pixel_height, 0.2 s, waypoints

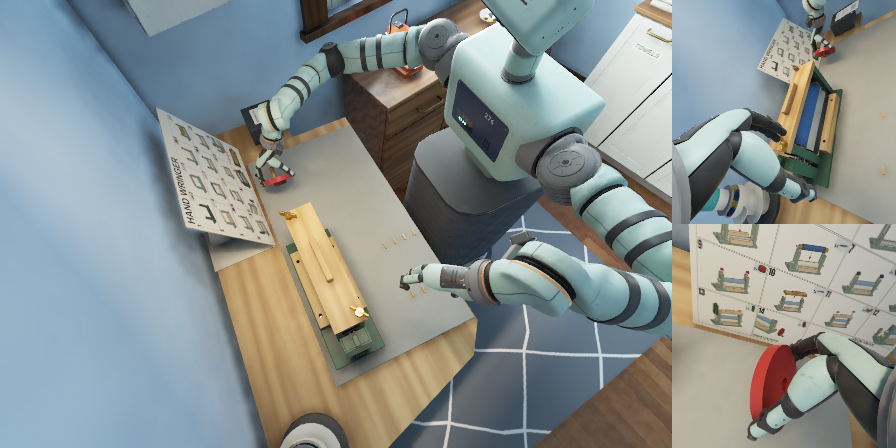R -223 778 555, 35 90 -25, -94 35 -4, 81, tips 11 -12 103, 18 90 104, 3 88 106. L 138 560 154, 0 100 1, 96 1 -26, 70, tips 13 2 105, 18 -81 106, 4 -81 106. Base. Camera 875, -5 89 45, 100 6 0

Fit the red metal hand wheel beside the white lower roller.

R280184093481498493493t501524504i499483504m500490500 L430287315500500500499t500500500i500500500m500500500 B500500500
